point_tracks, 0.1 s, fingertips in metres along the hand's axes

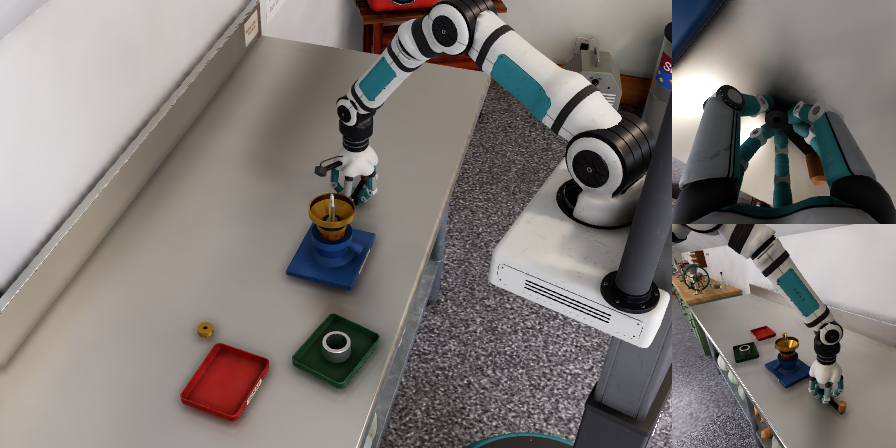R 45 -67 2083, 0 75 66, 32 -62 71, 29, tips 0 -33 145, 13 -3 143, 13 11 144, -13 11 144, -13 -4 143. Base. Camera 1335, 0 -75 -66
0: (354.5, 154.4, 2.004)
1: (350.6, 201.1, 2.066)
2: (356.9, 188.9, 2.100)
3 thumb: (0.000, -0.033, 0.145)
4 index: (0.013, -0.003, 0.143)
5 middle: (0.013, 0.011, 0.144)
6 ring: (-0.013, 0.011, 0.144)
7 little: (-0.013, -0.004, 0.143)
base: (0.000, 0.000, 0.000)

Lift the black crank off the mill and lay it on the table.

0: (354.4, 154.4, 2.004)
1: (351.6, 199.2, 2.071)
2: (355.9, 190.6, 2.095)
3 thumb: (0.000, -0.014, 0.136)
4 index: (-0.004, -0.009, 0.133)
5 middle: (-0.007, 0.005, 0.133)
6 ring: (0.007, 0.006, 0.133)
7 little: (0.004, -0.013, 0.133)
